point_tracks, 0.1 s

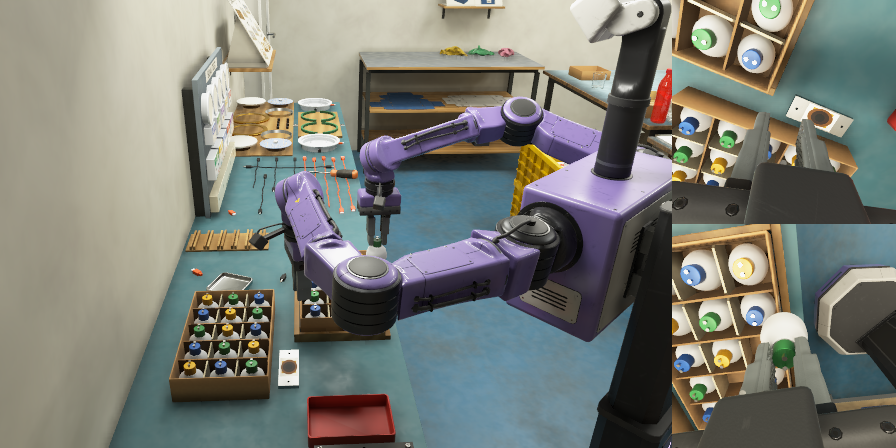R 99 35 1376, -1 90 44, 99 -4 11, 21. L -69 133 1170, 0 90 45, 28 43 -86, 27. Base. Camera 778, 1 -90 -44
0: (378.2, 191.4, 1.323)
1: (367.7, 238.0, 1.373)
2: (384.5, 237.2, 1.378)
10: (299.7, 236.1, 1.117)
11: (303.6, 294.4, 1.150)
12: (298.4, 282.3, 1.190)
base: (0.000, 0.000, 0.000)

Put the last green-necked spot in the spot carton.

0: (378.6, 190.9, 1.324)
1: (368.9, 237.4, 1.374)
2: (384.0, 236.8, 1.378)
10: (300.0, 235.9, 1.118)
11: (303.9, 294.1, 1.151)
12: (298.7, 282.1, 1.191)
base: (0.000, 0.000, 0.069)
